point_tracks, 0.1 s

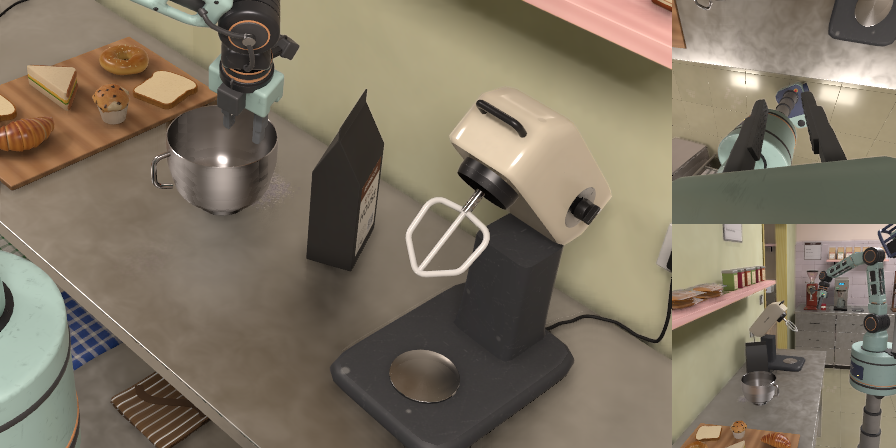R -127 -125 1455, -10 55 83, 86 47 -21, 36. Camera 1360, 7 -78 -63
0: (245.5, 73.4, 1.355)
1: (225.5, 122.6, 1.460)
2: (259.9, 141.1, 1.449)

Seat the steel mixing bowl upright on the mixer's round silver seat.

0: (231.6, 86.9, 1.421)
1: (217.7, 128.8, 1.531)
2: (249.4, 147.7, 1.518)
